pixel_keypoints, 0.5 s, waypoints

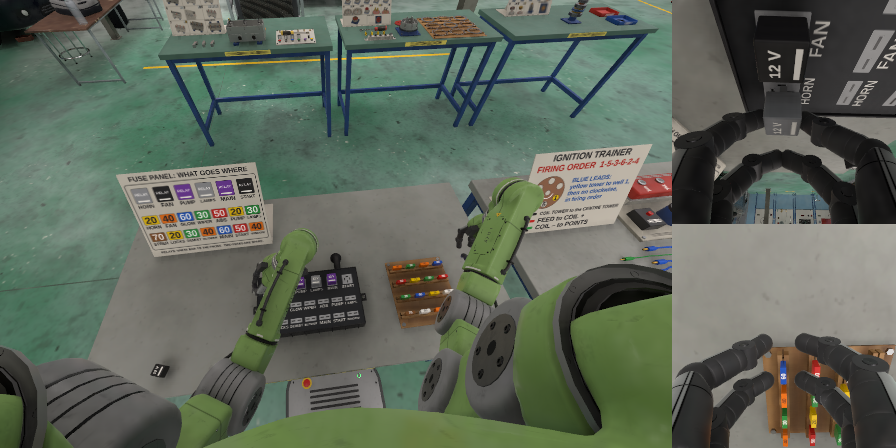R 413 80 769, 0 56 83, 12 82 -56, 18, tips 19 -17 146, 18 17 147, -18 17 146, -18 -17 147. L -226 183 738, -57 52 64, 13 82 -56, 21, tips 18 17 146, 18 -20 147, -18 -6 142, -18 4 142. Base. Head -7 56. Camera 802, 0 -56 -83

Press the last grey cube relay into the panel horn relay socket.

R649505501628531497631542504t500499500i500500500m500500500r500500500 L442568517425597521426585509t500474487i500539480m500524486r500476485 B500500500 E497499
